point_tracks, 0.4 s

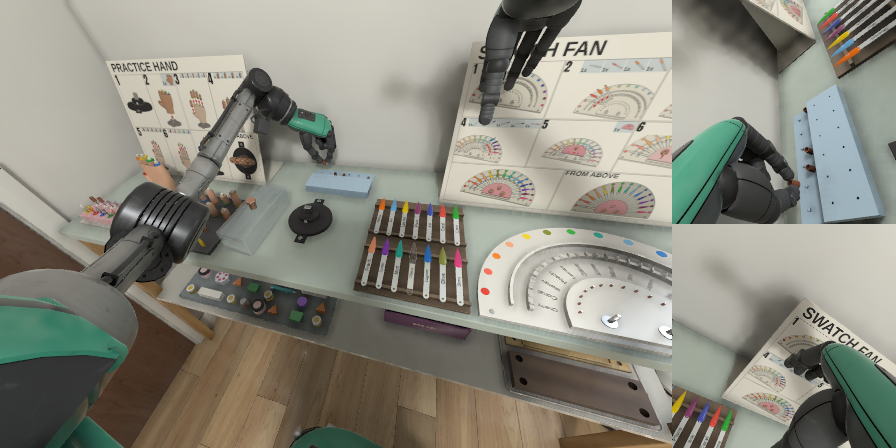R 214 -178 348, 10 69 71, 40 -68 61, 96, tips 15 -12 123, 21 106 124, 4 106 125, -13 107 122, -28 104 102. L -32 -172 650, 17 55 82, -98 12 13, 0, tips 15 -36 124, 17 -56 125, 7 -44 70, -10 -40 63, -21 -40 57. Camera 402, -10 -69 -71
0: (525.6, -23.3, 0.263)
1: (485.7, 113.5, 0.313)
2: (488.1, 82.6, 0.384)
3: (0.015, -0.012, 0.123)
4: (0.021, 0.106, 0.124)
5: (0.004, 0.106, 0.125)
6: (-0.013, 0.107, 0.122)
7: (-0.028, 0.104, 0.102)
10: (311.5, 115.9, 0.552)
11: (319.1, 157.9, 0.651)
12: (326.6, 156.7, 0.649)
13: (0.015, -0.036, 0.124)
14: (0.017, -0.056, 0.125)
15: (0.007, -0.044, 0.070)
16: (-0.010, -0.040, 0.063)
17: (-0.021, -0.040, 0.057)

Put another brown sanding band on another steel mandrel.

0: (525.6, -23.6, 0.262)
1: (485.5, 113.4, 0.313)
2: (488.2, 82.5, 0.383)
10: (279.3, 84.7, 0.488)
11: (291.7, 136.6, 0.587)
12: (299.9, 134.4, 0.587)
13: (0.016, -0.040, 0.123)
14: (0.017, -0.053, 0.124)
16: (-0.010, -0.041, 0.062)
